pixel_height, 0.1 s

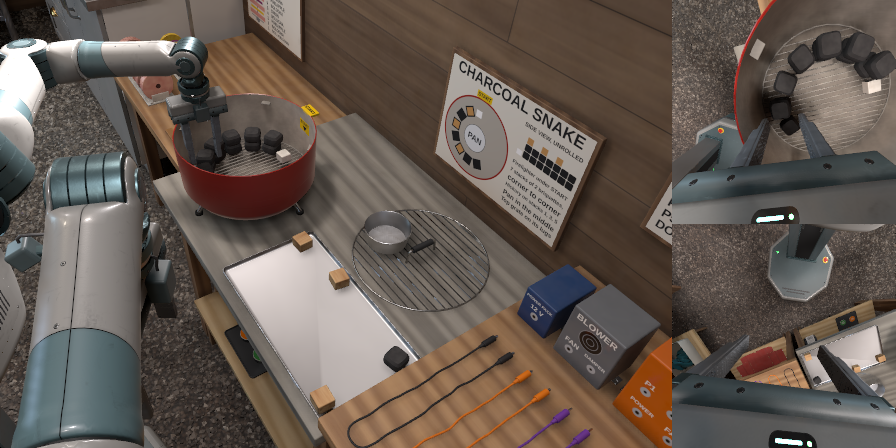R -201 592 372, 0 100 0, -1 0 100, 128. L -297 852 1112, 0 100 0, 89 0 46, 54. Base. Camera 1034, 2 70 72, 100 -3 0

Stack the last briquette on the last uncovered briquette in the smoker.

R154355442500500500500 L216147226500499501500 B500500500
